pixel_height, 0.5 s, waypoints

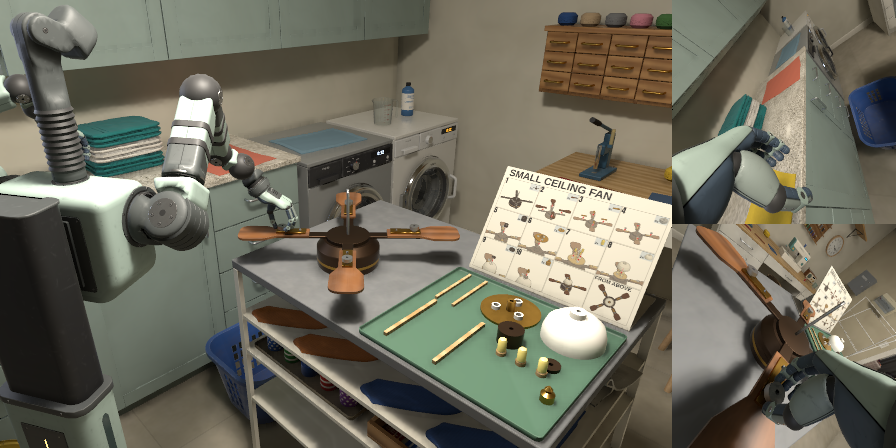R -159 595 1286, 1 100 0, 99 0 -11, 25, tips 12 21 104, 18 58 105, 3 59 105, -11 53 102. L -742 430 1391, 0 100 0, -11 0 -99, 48, tips 13 -9 104, 17 -70 106, 4 -70 105, -10 -71 103. Base. Camera 712, -1 42 91, 100 1 0

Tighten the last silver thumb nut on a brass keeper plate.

R281224118500500500508t501496500i500504501m500503500r500509500 L079159282500499500501t500500500i501500499m500499501r500500500 B500500500
